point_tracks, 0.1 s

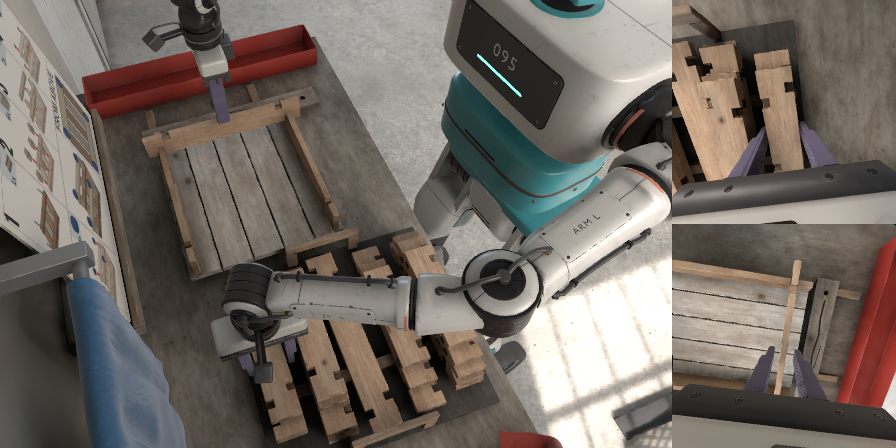R -231 -229 1073, -1 55 84, -36 -78 51, 34. L -109 226 893, -1 54 84, -94 28 -19, 56. Base. Camera 1709, 1 -54 -84
0: (207.8, 59.6, 0.973)
1: (222.4, 117.4, 1.059)
2: (215.4, 98.9, 1.087)
10: (261.2, 332.3, 0.793)
11: (246.9, 366.8, 0.886)
12: (290.9, 351.9, 0.900)
base: (0.000, 0.000, 0.000)

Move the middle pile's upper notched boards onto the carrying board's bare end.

0: (207.9, 59.8, 0.973)
1: (222.5, 117.5, 1.059)
2: (215.5, 99.1, 1.087)
10: (260.8, 330.9, 0.789)
11: (243.8, 366.7, 0.881)
12: (293.4, 350.0, 0.897)
